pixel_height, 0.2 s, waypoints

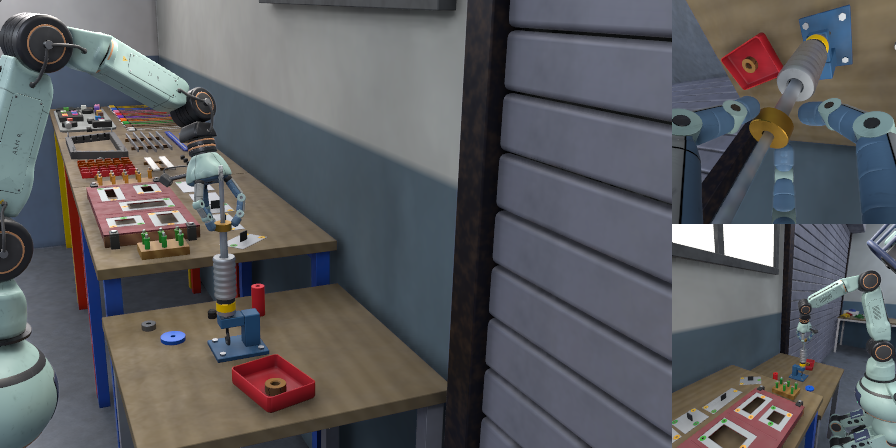R -243 464 1521, 23 92 -32, 43 20 88, 40, tips 0 -31 146, 19 11 144, -27 15 146. Base. Camera 753, 0 29 96, 100 0 0

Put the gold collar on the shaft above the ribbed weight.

R218222290500500500511t500497500i509505502m497501500 B500500500
